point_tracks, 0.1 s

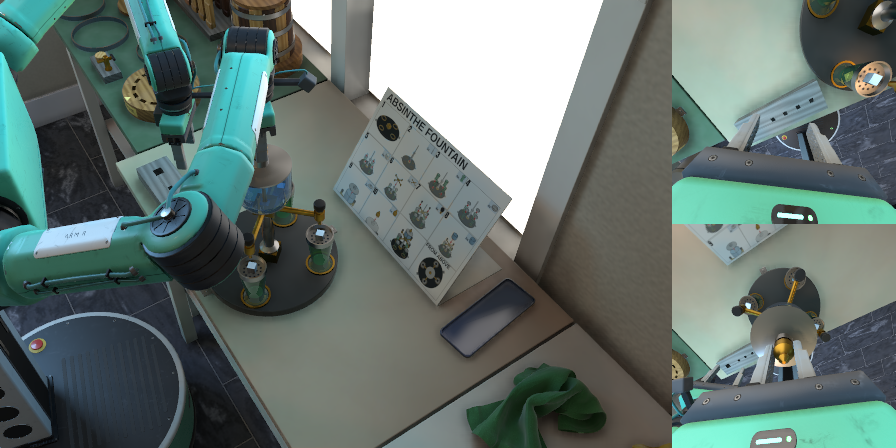R -138 -136 1229, -1 66 76, 27 73 -63, 28. L -320 -155 1450, -1 65 76, -6 76 -65, 70. Base. Camera 1174, 1 -65 -76
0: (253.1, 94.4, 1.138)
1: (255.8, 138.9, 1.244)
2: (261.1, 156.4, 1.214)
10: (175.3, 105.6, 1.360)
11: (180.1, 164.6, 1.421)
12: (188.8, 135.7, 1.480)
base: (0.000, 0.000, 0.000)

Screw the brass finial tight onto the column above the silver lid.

0: (253.5, 95.2, 1.139)
1: (261.5, 140.9, 1.243)
2: (255.5, 155.8, 1.217)
10: (175.3, 105.7, 1.360)
11: (180.1, 164.6, 1.422)
12: (188.8, 135.8, 1.480)
